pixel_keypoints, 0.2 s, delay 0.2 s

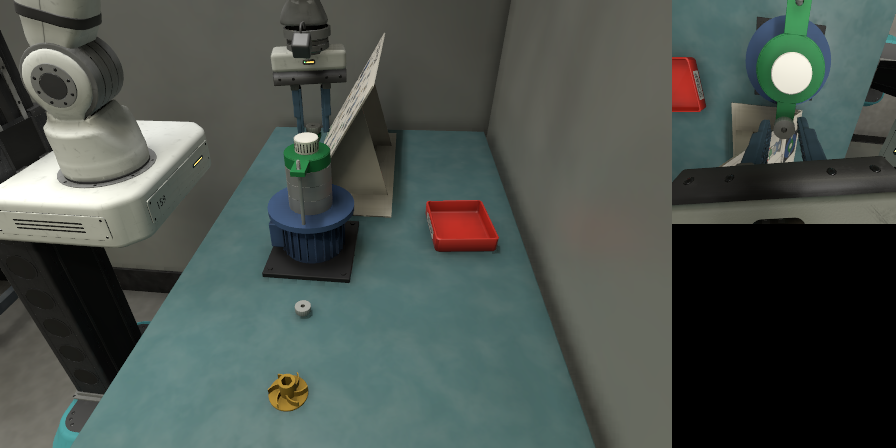R -38 -166 718, 3 82 57, -100 6 -3, 31. Base. Camera 491, -3 -82 -57

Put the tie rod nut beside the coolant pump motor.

R471238502486357477467345524 B500500500
